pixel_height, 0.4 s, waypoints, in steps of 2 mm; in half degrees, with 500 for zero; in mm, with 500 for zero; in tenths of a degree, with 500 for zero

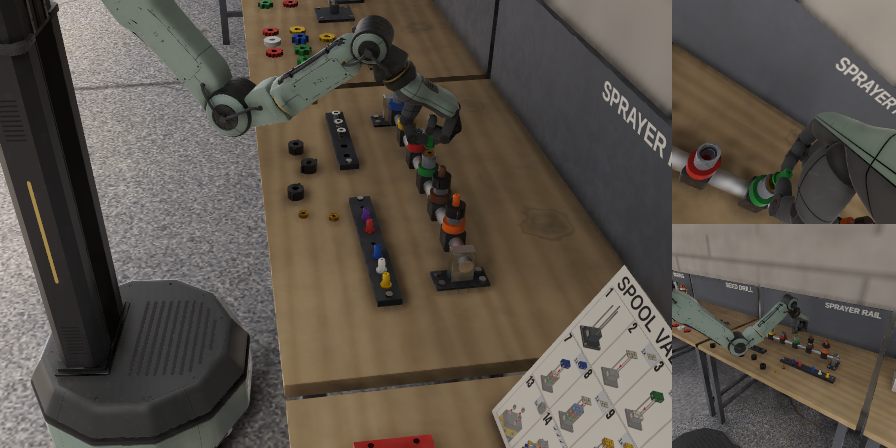R 186 750 1331, 0 100 0, 100 0 -1, 1, tips 23 41 128, 25 68 131, 8 54 76, -13 52 67. Base. Camera 1685, 0 58 82, 100 1 0

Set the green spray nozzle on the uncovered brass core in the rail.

R431147466500500495499t501505498i501494497m500499500r500500500 B500500500
